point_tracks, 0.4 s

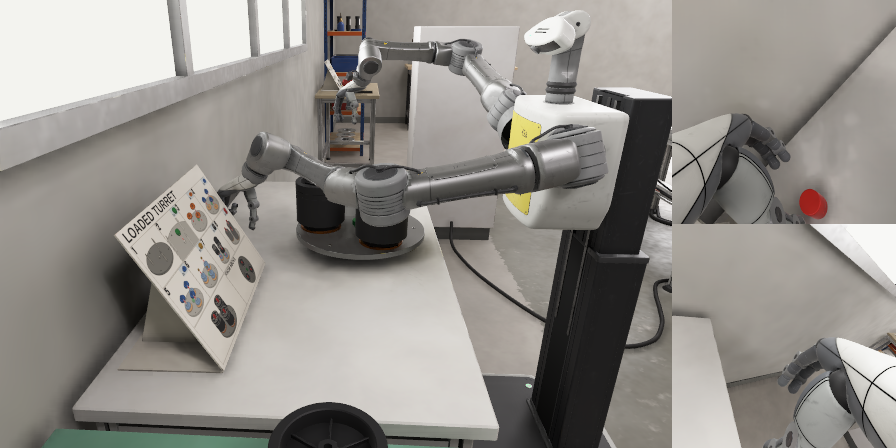R 38 -384 1769, 1 93 37, -61 -29 74, 62, tips 12 11 134, 25 90 135, 7 90 135, -11 44 71. L -256 -5 1276, 0 93 38, 94 12 -31, 63, tips 12 -12 134, 26 -91 135, 7 -91 135, -11 -44 72. Base. Camera 568, 0 -93 -38
0: (345.4, 84.1, 1.725)
1: (352.5, 119.5, 1.738)
2: (338.5, 116.6, 1.799)
3: (0.012, 0.011, 0.134)
4: (0.025, 0.090, 0.135)
5: (0.007, 0.090, 0.135)
6: (-0.011, 0.044, 0.071)
10: (234.6, 177.4, 1.231)
11: (252.1, 223.1, 1.264)
12: (224.5, 219.3, 1.289)
13: (0.012, -0.012, 0.134)
14: (0.026, -0.091, 0.135)
15: (0.007, -0.091, 0.135)
16: (-0.011, -0.044, 0.072)
base: (0.000, 0.000, 0.000)

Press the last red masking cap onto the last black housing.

0: (344.6, 89.5, 1.750)
1: (351.1, 124.5, 1.763)
2: (337.9, 121.2, 1.826)
10: (234.5, 177.5, 1.232)
11: (252.0, 223.1, 1.264)
12: (224.5, 219.2, 1.289)
13: (0.013, -0.012, 0.134)
14: (0.025, -0.090, 0.136)
15: (0.007, -0.090, 0.135)
